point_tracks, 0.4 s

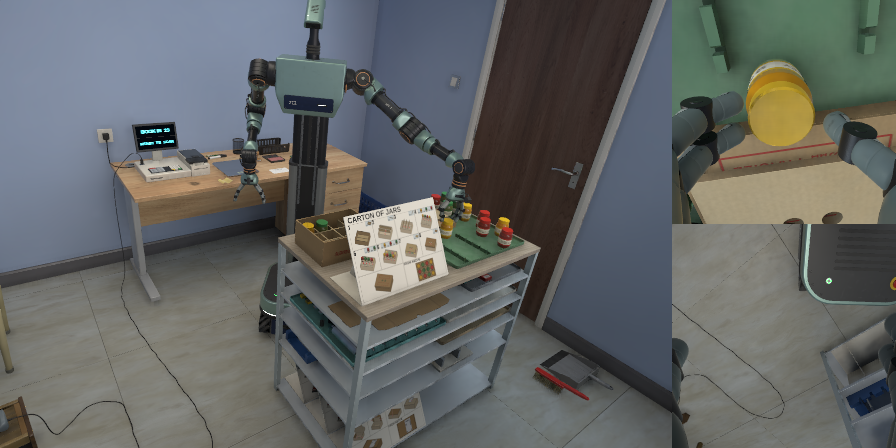R -449 -127 2296, -8 89 44, 100 5 8, 126, tips 0 -75 146, 12 74 147, -12 74 147. L 494 -25 1936, -17 90 41, -88 4 -46, 53, tips 0 35 145, 12 -35 146, -12 -34 146. Base. Camera 1751, 9 -89 -45
0: (248.6, 176.9, 2.242)
1: (234.5, 197.8, 2.290)
2: (262.9, 199.3, 2.301)
3: (0.000, -0.075, 0.146)
4: (0.012, 0.074, 0.147)
5: (-0.012, 0.074, 0.147)
10: (455.3, 191.8, 1.887)
11: (441.3, 217.5, 1.919)
12: (454.0, 216.9, 1.952)
13: (0.000, 0.035, 0.145)
14: (0.012, -0.035, 0.146)
15: (-0.012, -0.034, 0.146)
base: (0.000, 0.000, 0.000)

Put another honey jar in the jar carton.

0: (248.6, 176.8, 2.243)
1: (234.6, 197.7, 2.291)
2: (262.9, 199.3, 2.302)
10: (454.5, 193.9, 1.892)
11: (441.0, 219.5, 1.925)
12: (453.0, 218.9, 1.956)
13: (0.000, 0.034, 0.146)
14: (0.012, -0.033, 0.147)
15: (-0.012, -0.032, 0.147)
